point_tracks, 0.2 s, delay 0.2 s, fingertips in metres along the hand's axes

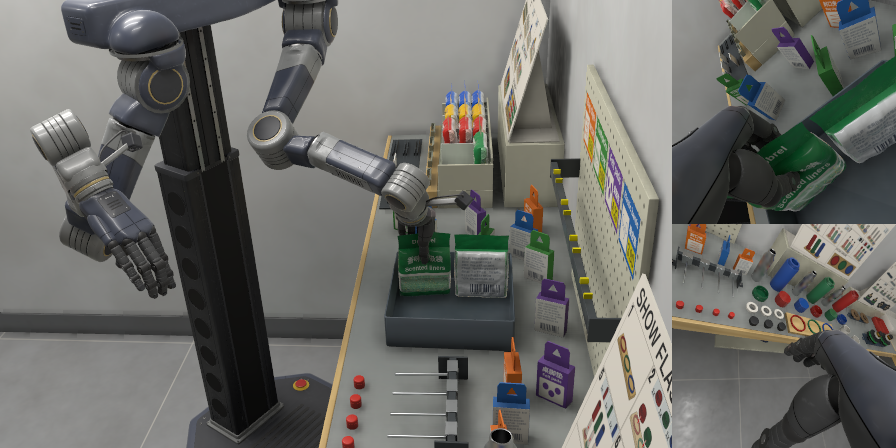R -299 74 1173, 8 88 47, 76 25 -60, 96, tips 15 -12 123, 21 106 124, 4 106 125, -13 107 122, -28 104 102. L 182 61 1543, 9 88 47, -21 48 -85, 10, tips 16 -34 124, 21 -59 125, 4 -58 125, -13 -56 122, -27 -56 109. Base. Camera 1708, -9 -87 -48
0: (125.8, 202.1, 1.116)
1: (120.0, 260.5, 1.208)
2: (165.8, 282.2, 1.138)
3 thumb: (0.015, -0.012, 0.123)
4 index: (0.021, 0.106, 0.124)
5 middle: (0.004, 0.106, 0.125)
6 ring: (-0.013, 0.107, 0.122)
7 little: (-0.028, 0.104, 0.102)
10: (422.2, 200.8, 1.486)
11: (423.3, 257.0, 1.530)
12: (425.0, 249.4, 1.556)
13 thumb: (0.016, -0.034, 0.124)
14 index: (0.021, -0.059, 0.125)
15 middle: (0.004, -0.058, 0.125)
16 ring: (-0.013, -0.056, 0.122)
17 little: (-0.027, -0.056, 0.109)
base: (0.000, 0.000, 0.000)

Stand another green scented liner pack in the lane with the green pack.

0: (125.8, 202.0, 1.116)
1: (120.0, 260.5, 1.208)
2: (165.7, 282.1, 1.138)
10: (421.1, 171.6, 1.455)
11: (422.6, 228.6, 1.504)
12: (423.8, 223.8, 1.521)
13 thumb: (0.016, -0.044, 0.121)
14 index: (0.020, -0.052, 0.123)
15 middle: (0.004, -0.056, 0.124)
16 ring: (-0.013, -0.052, 0.121)
17 little: (-0.027, -0.055, 0.109)
